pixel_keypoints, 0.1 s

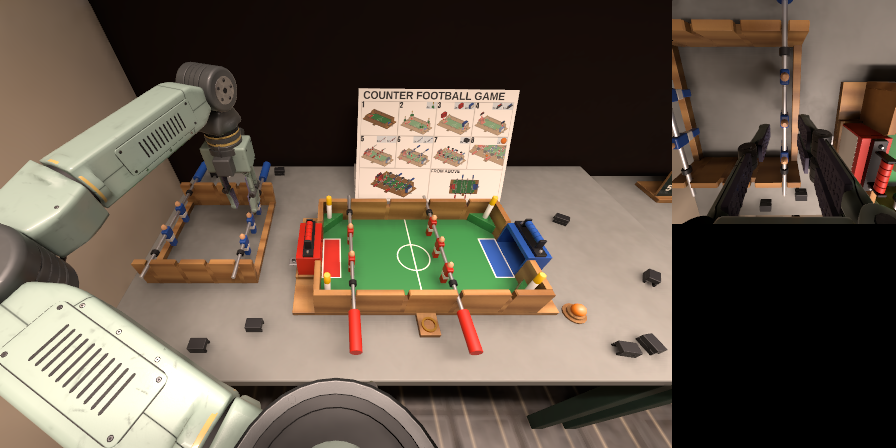R -209 -54 635, 0 69 72, 100 0 -1, 35. Base. Head 0 46. Camera 548, 0 -69 -72

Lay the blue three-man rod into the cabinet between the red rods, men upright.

R394402513397468511421468511 B500500500 E500500
